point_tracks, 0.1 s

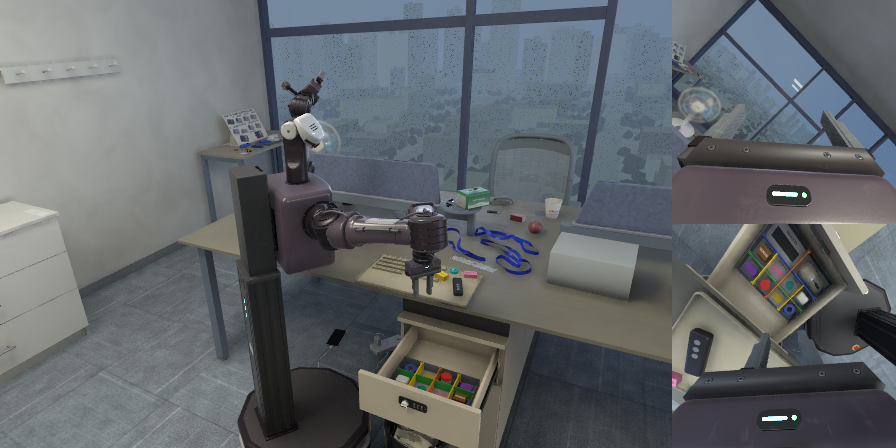R 290 229 1554, 6 92 38, -93 19 -32, 40. L -91 -564 1864, 19 -64 74, 63 -50 -59, 110. Base. Camera 1179, -5 -92 -38
0: (422.1, 259.4, 1.509)
1: (429.3, 289.4, 1.564)
2: (413.7, 293.5, 1.545)
10: (305.1, 95.9, 1.775)
11: (322.2, 71.6, 1.826)
12: (302.8, 93.5, 1.903)
base: (0.000, 0.000, 0.000)

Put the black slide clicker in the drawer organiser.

0: (431.1, 250.4, 1.522)
1: (439.3, 281.0, 1.573)
2: (420.6, 283.9, 1.561)
10: (305.3, 95.9, 1.776)
11: (322.3, 71.6, 1.826)
12: (302.9, 93.6, 1.904)
